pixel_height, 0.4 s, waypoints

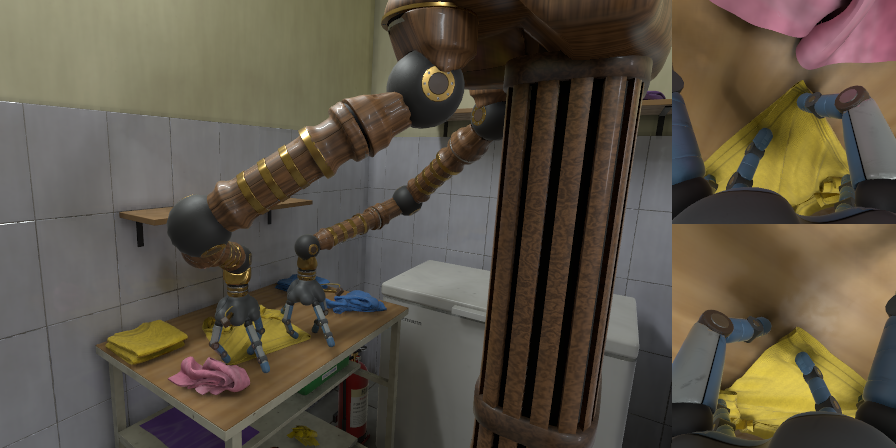R -86 573 1214, -1 100 -1, -80 -1 -59, 53, tips 0 -36 179, 146 0 157, 0 36 179, -147 0 157. L -267 573 1058, 0 100 1, -74 0 -67, 53, tips 0 36 179, 146 0 157, 0 -37 179, -146 0 157. Base. Camera 592, 0 17 98, 100 -3 0

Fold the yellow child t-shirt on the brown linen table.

R303328025500500499501t500500500i500500500m500500500r501500500 L237353017499499500502t500503501i500500500m499501500r500500501 B500500500
